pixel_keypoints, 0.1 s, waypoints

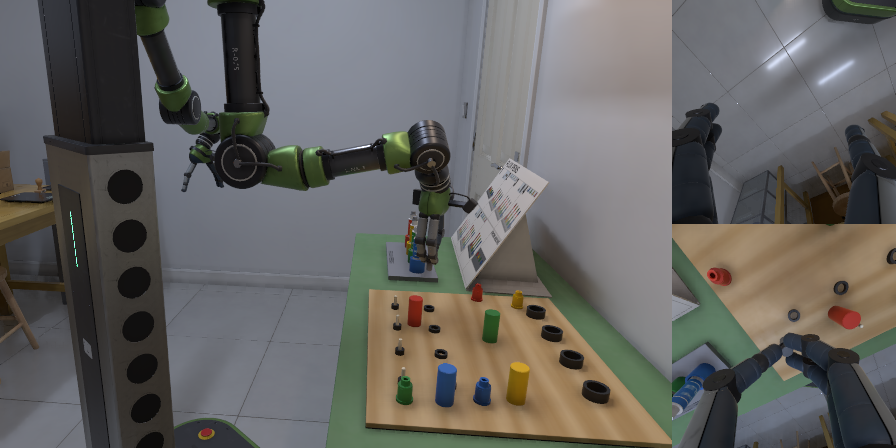R 196 64 976, -3 97 23, -50 18 -85, 1, tips 0 -10 145, 12 8 147, -12 8 146. L -498 -143 1767, -2 97 26, -70 17 -69, 126, tips 0 75 145, 12 -74 147, -12 -74 147. Base. Camera 433, 2 -97 -26

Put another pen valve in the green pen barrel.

R592425602589502599586504606t500503498i500498499m500497500 L365394500349445500384438500 B500500500
